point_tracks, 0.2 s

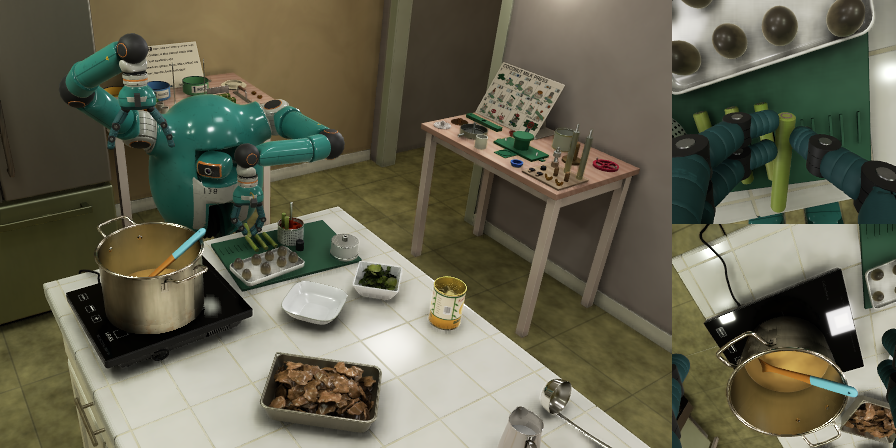R -499 -210 1703, -3 92 40, 96 -9 27, 126, tips 0 -75 146, 12 74 147, -12 74 147. L -263 18 2004, -3 91 41, -95 9 -28, 7, tips 0 13 145, 12 -11 146, -12 -12 146. Base. Camera 1115, 6 -87 -50
0: (136.0, 94.4, 1.656)
1: (110.4, 142.6, 1.683)
2: (169.5, 139.4, 1.724)
3: (0.000, -0.075, 0.146)
4: (0.012, 0.074, 0.147)
5: (-0.012, 0.074, 0.147)
10: (247.0, 192.0, 1.955)
11: (243.5, 229.6, 2.000)
12: (252.4, 228.7, 2.008)
13: (0.000, 0.013, 0.145)
14: (0.012, -0.011, 0.146)
15: (-0.012, -0.012, 0.146)
base: (0.000, 0.000, 0.000)

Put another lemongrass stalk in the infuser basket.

0: (136.1, 94.6, 1.656)
1: (110.4, 142.8, 1.684)
2: (169.6, 139.5, 1.724)
10: (253.1, 182.9, 1.958)
11: (246.9, 221.2, 1.993)
12: (253.6, 221.4, 1.998)
13: (0.000, 0.005, 0.142)
14: (0.012, -0.005, 0.144)
15: (-0.012, -0.006, 0.144)
